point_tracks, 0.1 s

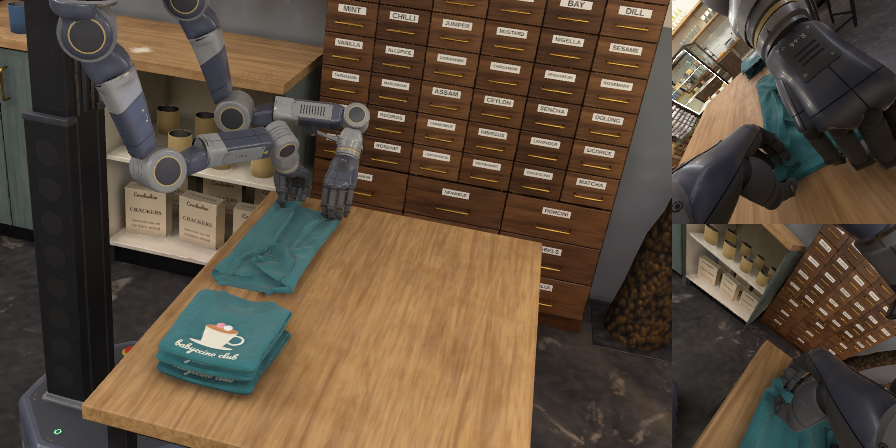R -128 -54 1953, -9 89 45, 26 -41 87, 14, tips 15 36 121, 20 62 123, 4 68 124, -13 66 122, -28 68 109. L -13 -31 1923, -10 90 42, 25 -39 89, 26, tips 15 -28 123, 21 -69 125, 4 -69 125, -13 -67 122, -28 -69 109. Base. Camera 1642, 9 -89 -44
0: (286.5, 156.7, 1.899)
1: (281.3, 204.1, 1.938)
2: (285.7, 198.7, 1.968)
3: (0.015, 0.036, 0.121)
4: (0.020, 0.062, 0.123)
5: (0.004, 0.068, 0.124)
6: (-0.013, 0.066, 0.122)
7: (-0.028, 0.068, 0.109)
10: (334.4, 164.8, 1.872)
11: (332.1, 206.8, 1.944)
12: (327.3, 213.9, 1.903)
13: (0.015, -0.028, 0.123)
14: (0.021, -0.069, 0.125)
15: (0.004, -0.069, 0.125)
16: (-0.013, -0.067, 0.122)
17: (-0.028, -0.069, 0.109)
base: (0.000, 0.000, 0.000)

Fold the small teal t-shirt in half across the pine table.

0: (286.3, 158.0, 1.900)
1: (282.1, 204.0, 1.945)
2: (284.7, 200.9, 1.963)
3: (0.017, 0.045, 0.118)
4: (0.020, 0.057, 0.122)
5: (0.004, 0.064, 0.123)
6: (-0.013, 0.064, 0.122)
7: (-0.028, 0.065, 0.109)
10: (334.3, 165.8, 1.874)
11: (331.8, 207.9, 1.944)
12: (327.4, 214.5, 1.907)
13: (0.015, -0.032, 0.123)
14: (0.021, -0.067, 0.125)
15: (0.004, -0.067, 0.125)
16: (-0.013, -0.064, 0.122)
17: (-0.028, -0.066, 0.109)
base: (0.000, 0.000, 0.001)
